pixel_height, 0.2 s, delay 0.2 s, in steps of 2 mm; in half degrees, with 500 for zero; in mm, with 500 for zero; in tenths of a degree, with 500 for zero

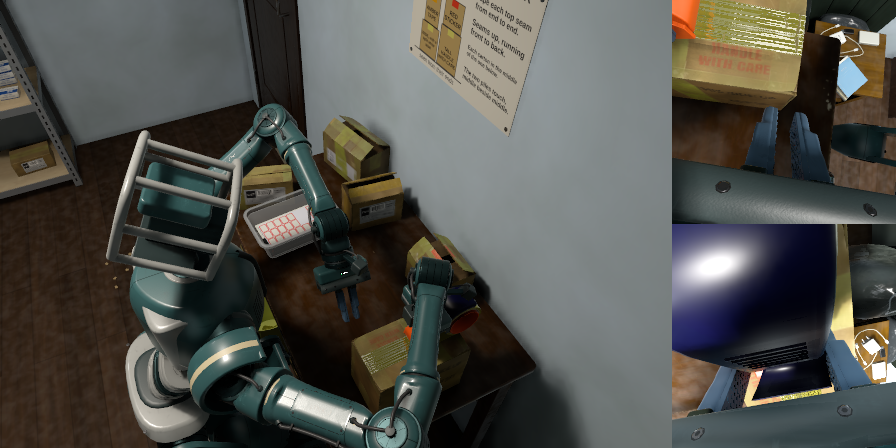R 166 949 561, -1 100 0, 42 0 -91, 58. L 16 936 606, 19 84 -51, -93 0 -36, 14. Base. Camera 1895, -1 73 68, 100 2 0

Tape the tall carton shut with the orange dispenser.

R437328469499500502490 L361334466500501500500 B500500500
